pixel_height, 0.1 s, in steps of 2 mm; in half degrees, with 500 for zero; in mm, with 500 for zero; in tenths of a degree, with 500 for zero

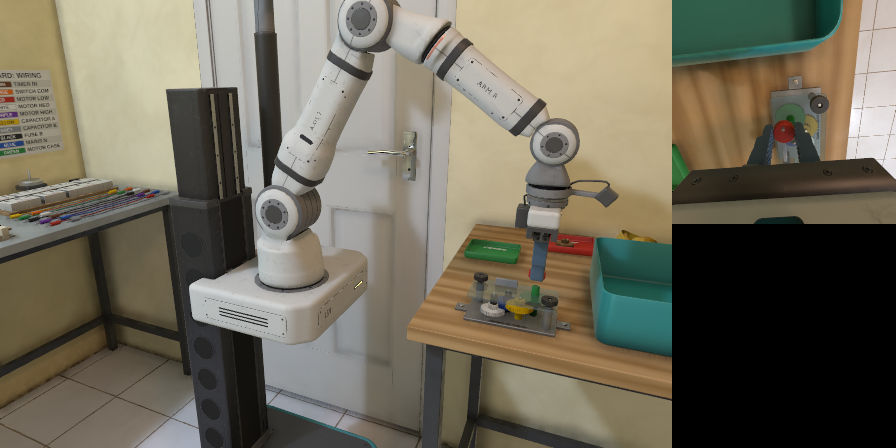R 348 327 766, -1 100 1, -44 1 -90, 27. Base. Camera 1236, -1 29 96, 100 2 0

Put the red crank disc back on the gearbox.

R537274452499500500474 B500500500
